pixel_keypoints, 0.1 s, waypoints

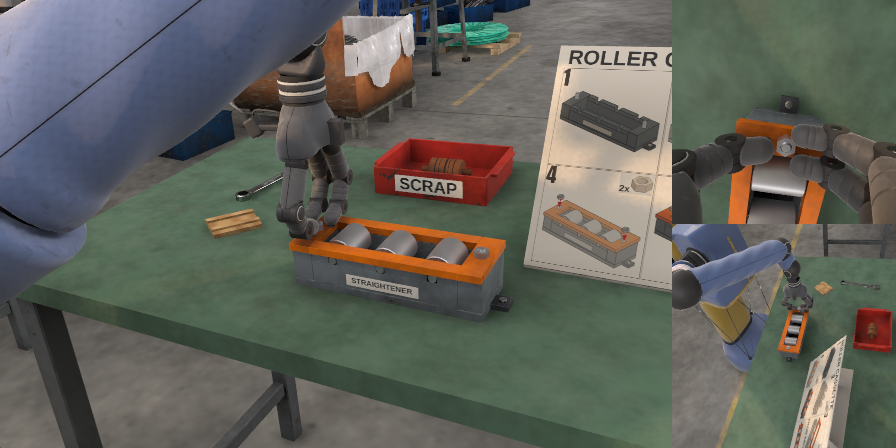R -26 5 915, 8 90 42, 39 -42 82, 14, tips 0 -20 158, 15 16 159, -15 17 160. Base. Camera 1306, -8 -90 -42

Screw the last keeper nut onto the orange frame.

R472378500484512496479495503t500499500i500504500m500502500 B500500500
